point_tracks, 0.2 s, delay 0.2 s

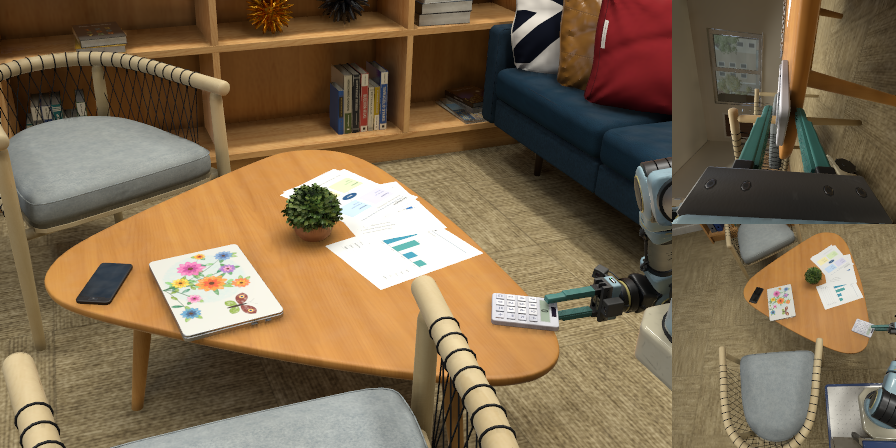R 420 164 1521, -97 13 -18, 3 88 48, 32. Camera 863, 0 -88 -47
0: (605.3, 297.7, 1.543)
1: (550.9, 295.8, 1.509)
2: (548.2, 317.8, 1.534)

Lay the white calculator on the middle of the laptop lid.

0: (605.2, 297.5, 1.543)
1: (550.0, 302.5, 1.517)
2: (548.9, 310.9, 1.526)
